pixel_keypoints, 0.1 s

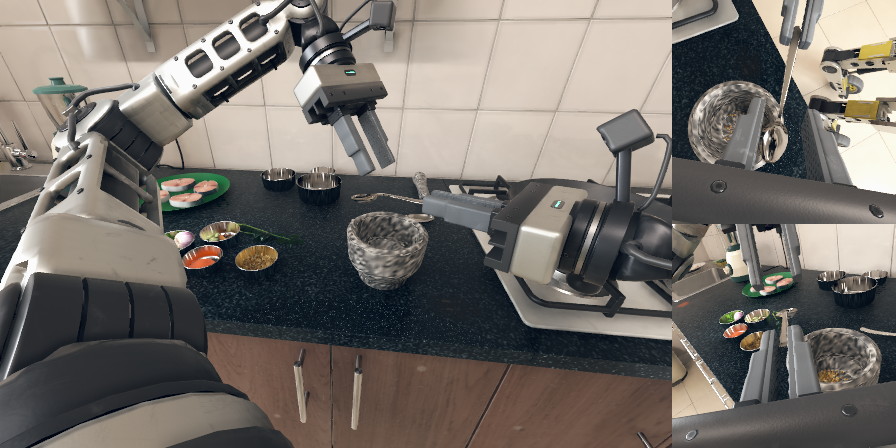R 116 -24 323, -70 -27 66, 71 -36 61, 8. L 51 -81 365, 43 90 3, -71 36 -61, 32. Camera 337, 0 -86 -51

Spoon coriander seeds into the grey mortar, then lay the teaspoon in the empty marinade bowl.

R730513499596472507604463492 L499283502527418502551404502
